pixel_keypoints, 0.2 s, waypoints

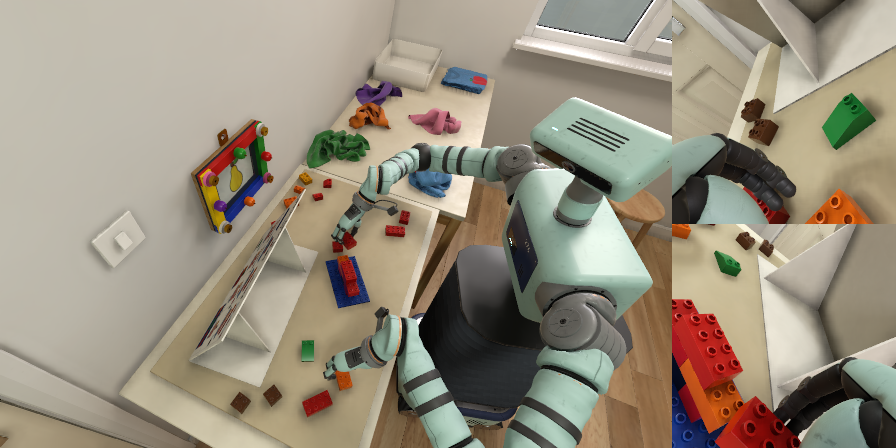R 32 41 974, -6 64 77, -82 40 -40, 26, tips 12 20 104, 17 59 105, 4 60 105. L 18 343 772, -6 64 76, 96 -16 21, 42, tips 13 -12 104, 18 -66 105, 3 -66 105. Base. Camera 868, 6 -65 -76

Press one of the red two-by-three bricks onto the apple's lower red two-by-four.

R517498459517535459508541466t502519494i500486496m500493498 L511689499517711498495719500t500500500i500499500m500500500 B500500500
